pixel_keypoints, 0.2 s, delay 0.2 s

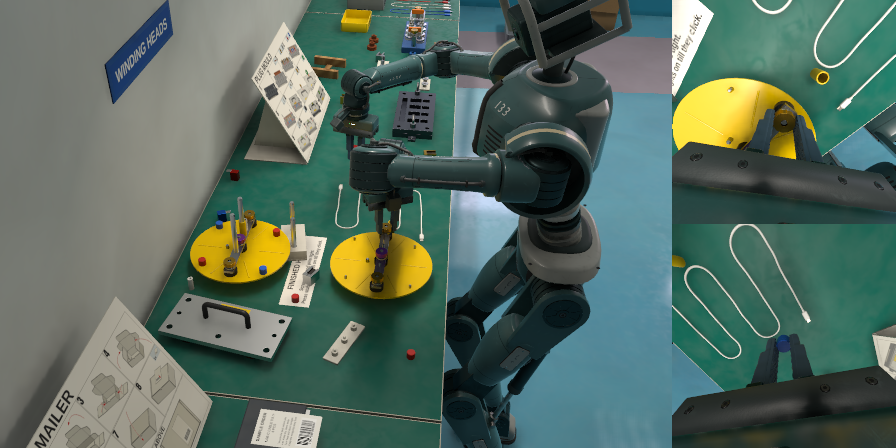R 52 -184 1926, 1 80 59, -92 -23 32, 17. L 122 6 1745, 0 80 60, 95 -20 25, 26. Base. Camera 1135, 0 -80 -60

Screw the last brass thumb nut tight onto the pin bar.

R519337500522397501515395499 L551438498561495499537503497
